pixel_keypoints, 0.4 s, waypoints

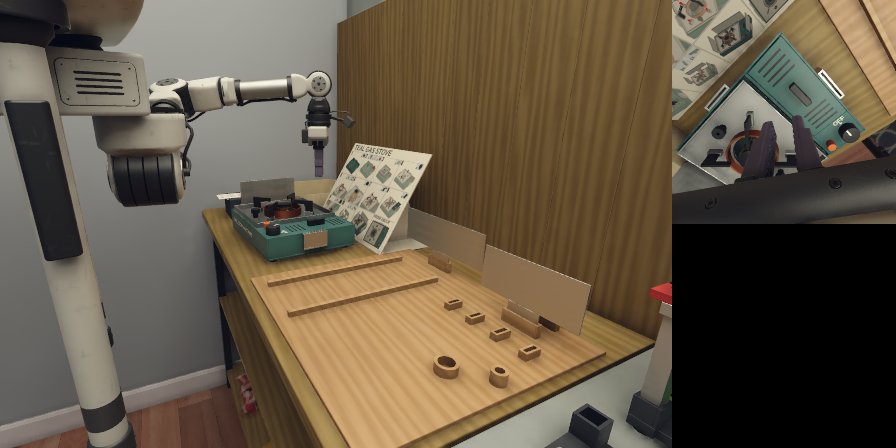R -46 -145 1002, -1 96 29, -3 29 -96, 19. Base. Camera 1217, 1 -96 -29

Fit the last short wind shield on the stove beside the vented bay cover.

R526359366527433372523437369 B500500500
